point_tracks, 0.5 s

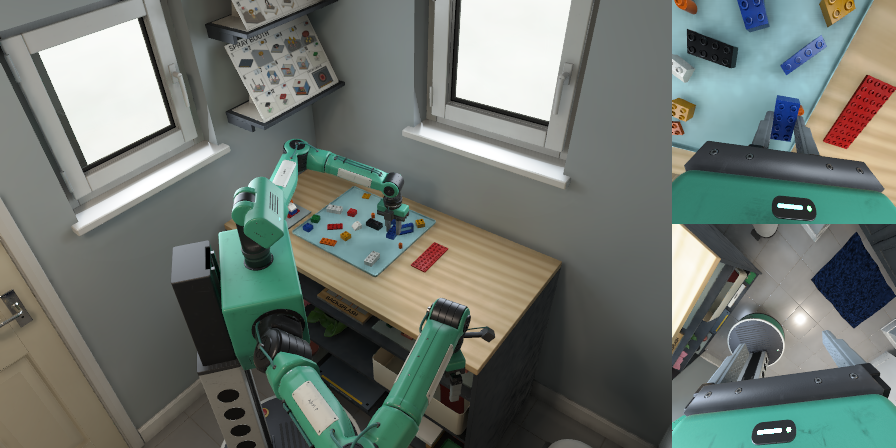R 263 365 1284, 8 78 62, 20 60 -78, 110. L 220 23 2034, 8 78 62, 85 26 -45, 30. Base. Camera 1374, -8 -78 -62
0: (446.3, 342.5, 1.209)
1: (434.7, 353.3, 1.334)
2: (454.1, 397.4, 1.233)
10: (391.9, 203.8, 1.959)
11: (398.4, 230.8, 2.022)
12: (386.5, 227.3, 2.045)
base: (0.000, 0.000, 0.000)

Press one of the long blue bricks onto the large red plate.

0: (447.1, 343.0, 1.209)
1: (435.3, 353.7, 1.334)
2: (454.8, 397.8, 1.233)
10: (418.8, 216.6, 1.907)
11: (422.4, 243.7, 1.972)
12: (413.7, 240.1, 1.992)
